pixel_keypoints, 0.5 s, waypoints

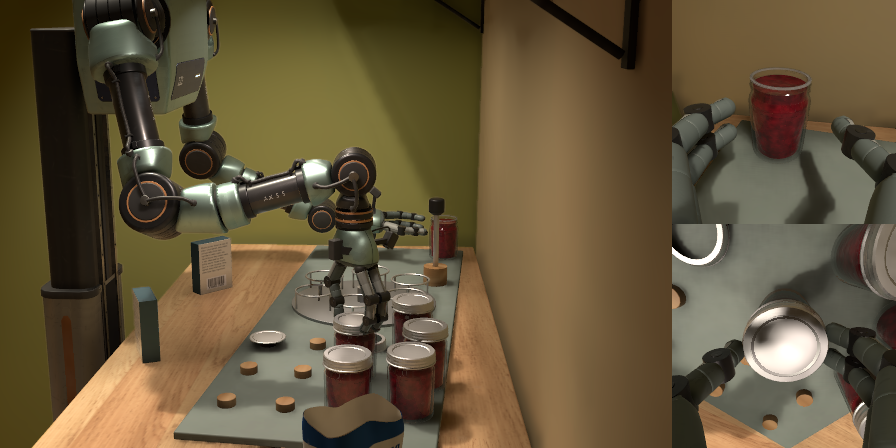R 29 148 1423, 1 97 23, 61 18 -77, 63, tips 0 -40 145, 12 40 147, -12 40 146. L 200 7 2137, 99 12 2, -1 23 -97, 79, tips 0 48 145, 12 -47 147, -12 -47 147. Base. Camera 587, -1 -97 -23

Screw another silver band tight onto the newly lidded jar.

R516516499498614500536635498t500496500i500504500m500504500 L543500501594516501590500504t500501501m500500500 B500500500
